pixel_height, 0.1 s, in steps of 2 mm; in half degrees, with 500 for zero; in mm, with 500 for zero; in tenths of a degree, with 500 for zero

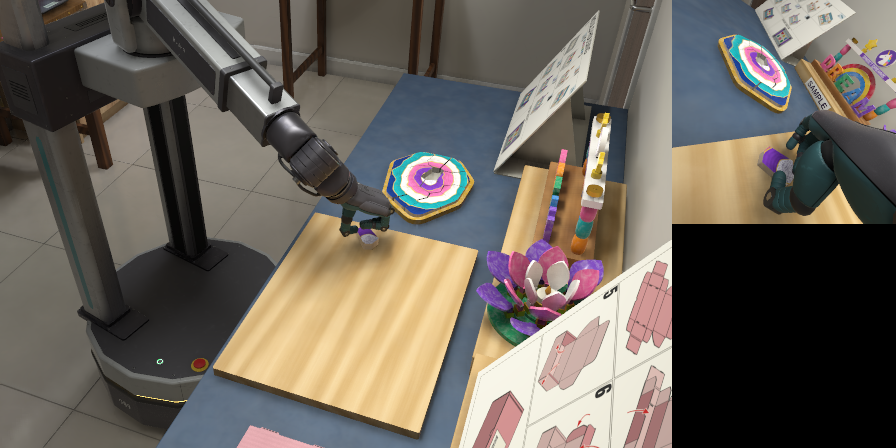R 63 842 1043, 0 100 0, 93 0 37, 16, tips 17 23 104, 17 73 105, 6 36 87, -9 32 78, -18 32 70. Base. Camera 1682, 0 62 79, 100 0 0

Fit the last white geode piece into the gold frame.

R365232419500500500499t500500500i500500500m500500500r500500499l500500501 B500500500
